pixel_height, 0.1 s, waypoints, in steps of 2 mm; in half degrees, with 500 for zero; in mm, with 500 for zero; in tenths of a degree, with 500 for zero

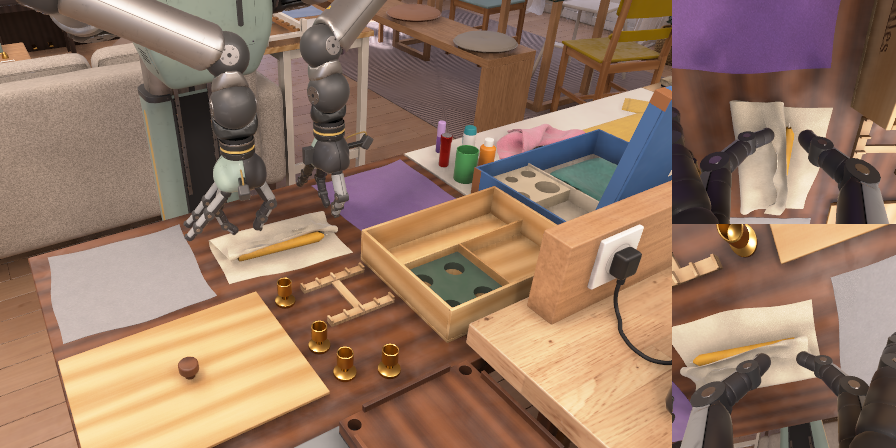R -166 612 927, 0 100 0, -96 0 -29, 26, tips 0 -23 145, 23 101 130, 0 21 147, -23 99 132. L -10 630 1030, 1 100 -3, 44 -4 -90, 24, tips 0 24 144, 23 -100 131, 0 -18 145, -23 -99 132. Base. Camera 1505, 0 55 84, 100 0 0

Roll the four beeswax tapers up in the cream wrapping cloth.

R245224445500491500501t500500500i500502499m500501500r500504496 L329205434500500500505t500500501i500498498m500495501r500496496
